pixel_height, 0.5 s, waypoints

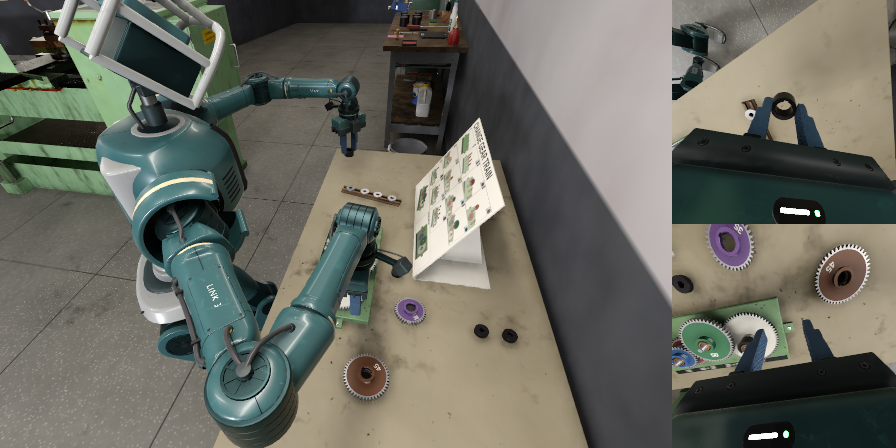R 27 576 420, 0 100 0, -16 0 -99, 50. L 28 574 1054, 0 100 1, 81 -1 59, 32. Base. Camera 687, -2 66 75, 100 3 0

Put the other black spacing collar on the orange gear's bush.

R356297111 L352164114500412499468 B500500500
